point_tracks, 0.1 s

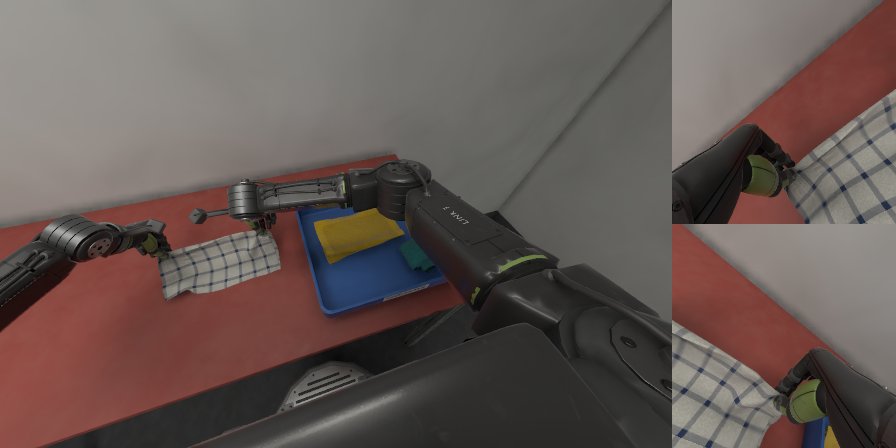R -219 14 655, 0 66 75, -30 -72 63, 0, tips 13 37 124, 19 50 126, 5 52 127, -12 47 121, -28 49 109. L -453 73 605, 0 66 75, 31 72 -63, 0, tips 16 -39 125, 22 -52 126, 3 -48 125, -12 -47 122, -27 -49 109. Base. Camera 607, 0 -62 -78
0: (245.9, 196.7, 0.565)
1: (258.7, 230.5, 0.649)
2: (258.0, 225.4, 0.661)
3: (0.013, 0.037, 0.124)
4: (0.019, 0.050, 0.126)
5: (0.005, 0.052, 0.127)
6: (-0.012, 0.047, 0.121)
7: (-0.028, 0.049, 0.109)
10: (132.9, 220.6, 0.514)
11: (162.5, 253.9, 0.599)
12: (163.8, 247.9, 0.611)
13: (0.016, -0.039, 0.125)
14: (0.022, -0.052, 0.126)
15: (0.003, -0.048, 0.125)
16: (-0.012, -0.047, 0.122)
17: (-0.027, -0.049, 0.109)
base: (0.000, 0.000, 0.000)

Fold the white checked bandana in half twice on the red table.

0: (241.3, 191.7, 0.520)
1: (255.8, 229.5, 0.602)
2: (255.2, 224.1, 0.615)
3: (0.017, 0.058, 0.116)
4: (0.020, 0.038, 0.121)
5: (0.005, 0.043, 0.122)
10: (118.6, 217.7, 0.472)
11: (152.2, 255.3, 0.554)
12: (153.9, 248.9, 0.567)
13: (0.017, -0.060, 0.116)
14: (0.020, -0.039, 0.121)
15: (0.004, -0.042, 0.122)
